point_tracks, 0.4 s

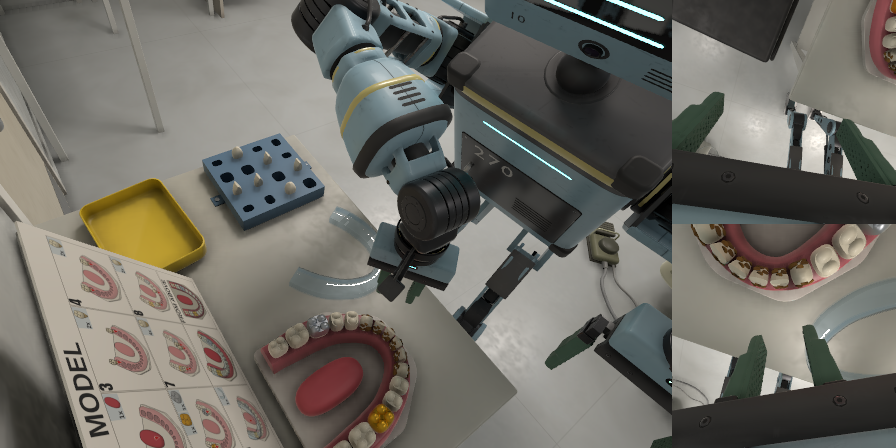R 94 102 631, -11 60 79, -94 -32 11, 36. L 288 188 431, -12 60 79, -67 -63 38, 110. Base. Camera 644, 12 -60 -79
0: (416.2, 245.5, 0.536)
1: (413.0, 294.8, 0.628)
2: (378.3, 282.7, 0.634)
10: (699.5, 362.5, 0.337)
11: (552.6, 353.9, 0.456)
12: (666.7, 452.0, 0.406)
base: (0.000, 0.000, 0.000)

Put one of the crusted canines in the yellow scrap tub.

0: (431.4, 309.7, 0.480)
1: (425.6, 350.7, 0.574)
2: (386.5, 342.0, 0.575)
10: (699.9, 362.6, 0.337)
11: (552.7, 353.9, 0.456)
12: (666.9, 452.0, 0.406)
